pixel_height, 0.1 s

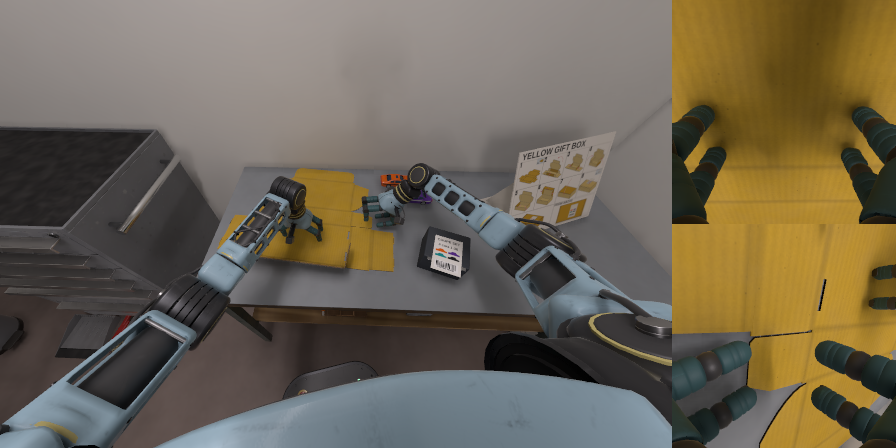R 109 590 462, -59 81 -2, -81 -59 -2, 39, tips 19 -28 112, 19 27 112, -19 27 112, -19 -28 112. L -110 604 426, 3 98 18, -99 0 17, 100, tips 18 58 130, 19 -59 130, -19 -55 131, -19 56 131. Base. Head -12 53. Camera 623, 0 80 60, 100 0 0

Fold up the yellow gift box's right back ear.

R367220021500500500500i500501501m500501501r500499500 L302233004501500500485t500497502i500506503m500500500r500500500 B500500500
